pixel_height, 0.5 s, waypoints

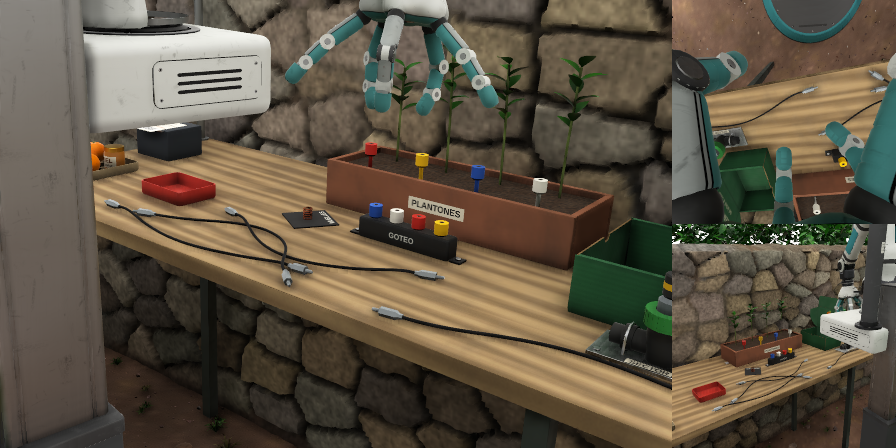R 72 151 894, -8 99 -14, 25 16 96, 94, tips 0 -61 147, 112 -36 129, 31 42 147, -31 42 147, -112 -36 129. Base. Camera 476, 1 33 95, 100 -4 0

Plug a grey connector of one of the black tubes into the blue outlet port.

R326099302497557492462t500519497i500500501m487483486r513483486l500500501 B500500500
